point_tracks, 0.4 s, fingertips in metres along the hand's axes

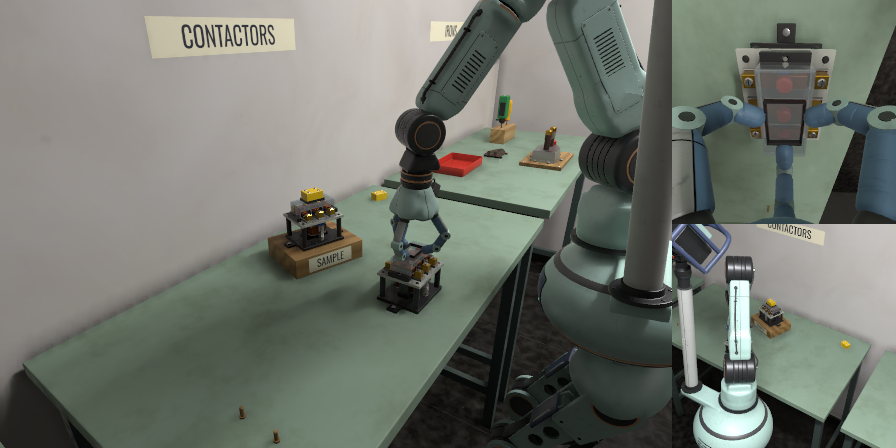R 154 61 868, 1 91 41, 40 37 -84, 39, tips 0 -28 131, 25 14 130, -23 14 130. Base. Camera 512, -3 -91 -41
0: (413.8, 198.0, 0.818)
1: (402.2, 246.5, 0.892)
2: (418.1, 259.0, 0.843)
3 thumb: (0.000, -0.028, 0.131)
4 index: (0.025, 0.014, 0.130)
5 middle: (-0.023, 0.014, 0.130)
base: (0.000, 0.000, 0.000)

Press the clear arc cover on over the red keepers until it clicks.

0: (414.0, 202.0, 0.822)
1: (404.4, 251.5, 0.890)
2: (416.3, 261.0, 0.853)
3 thumb: (0.000, -0.023, 0.131)
4 index: (0.019, 0.011, 0.130)
5 middle: (-0.020, 0.012, 0.131)
